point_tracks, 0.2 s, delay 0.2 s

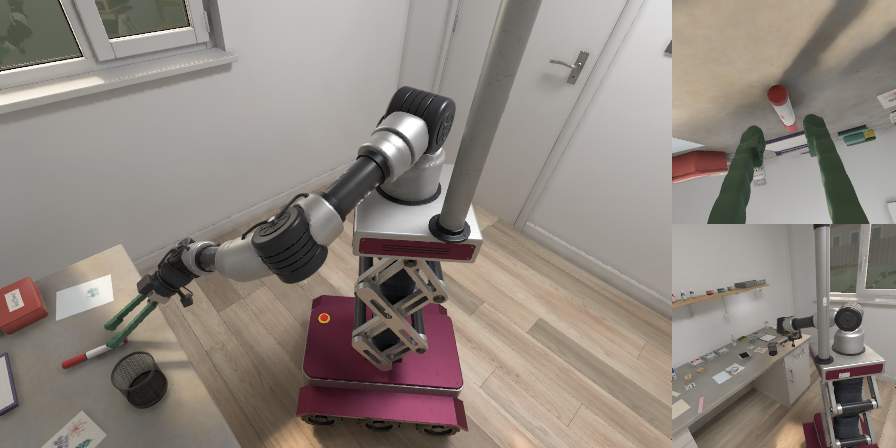R -527 258 847, -73 69 4, 50 57 -65, 38. Camera 825, 3 -73 -68
0: (148.6, 297.5, 0.842)
1: (111.8, 322.7, 0.865)
2: (114.1, 341.4, 0.828)

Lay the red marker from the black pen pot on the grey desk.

0: (141.1, 274.5, 0.790)
1: (114.4, 303.8, 0.835)
2: (116.7, 322.5, 0.798)
